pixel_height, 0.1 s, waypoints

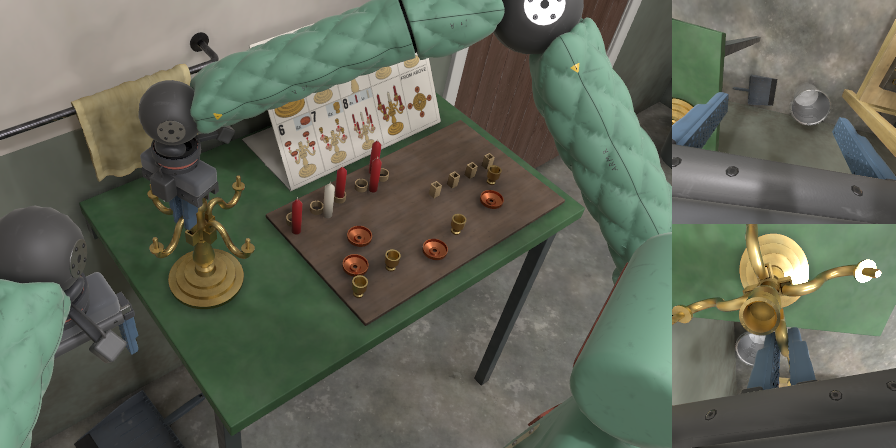R -184 812 744, 0 100 -2, 84 -1 -55, 11. L -246 719 414, 0 100 0, -79 0 -62, 110. Base. Camera 1019, 5 74 68, 100 -7 0

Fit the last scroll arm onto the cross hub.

R183215208500500500490 L081367301500500500500 B500500500
